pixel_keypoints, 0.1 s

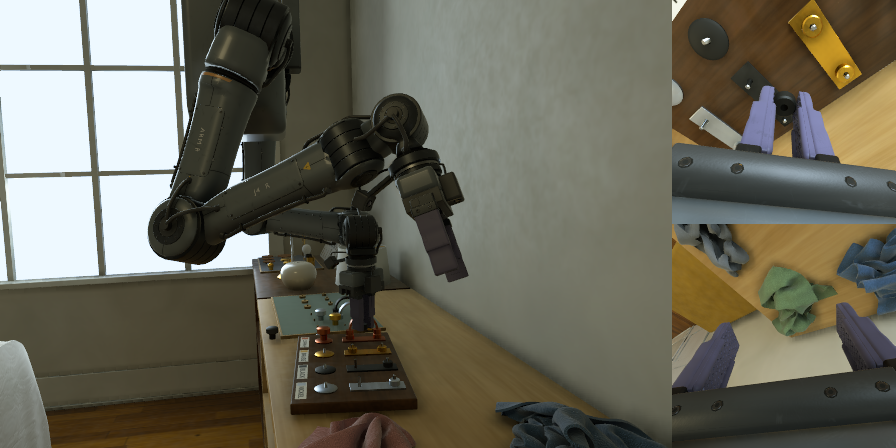R 145 55 661, 27 92 -28, 34 18 92, 94. L 61 223 1167, 3 99 10, 76 -9 64, 21. Base. Camera 448, -3 -100 -9

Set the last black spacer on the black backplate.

R583437499606555500618569500 L518583473523663467516665479 B500500500
